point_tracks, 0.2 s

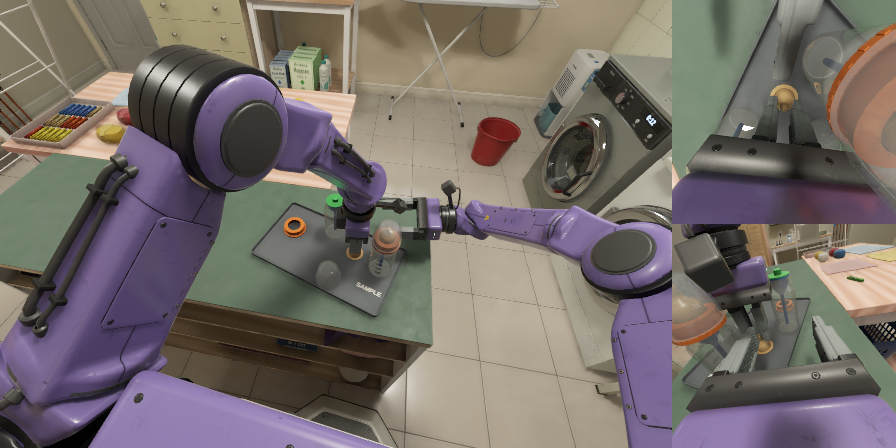R 123 -15 687, -98 -3 20, 14 -78 61, 75. L 47 50 691, 0 61 79, -9 79 -61, 20. Base. Camera 620, 0 -61 -79
0: (437.2, 217.8, 0.663)
1: (384.8, 232.4, 0.658)
2: (386.1, 202.4, 0.716)
10: (357.5, 211.7, 0.596)
11: (353.9, 250.2, 0.679)
12: (354.7, 236.7, 0.703)
base: (0.000, 0.000, 0.000)

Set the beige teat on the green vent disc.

0: (437.2, 217.9, 0.663)
1: (384.8, 232.4, 0.658)
2: (386.1, 202.4, 0.716)
10: (357.5, 211.9, 0.597)
11: (354.1, 248.4, 0.682)
12: (354.6, 238.7, 0.700)
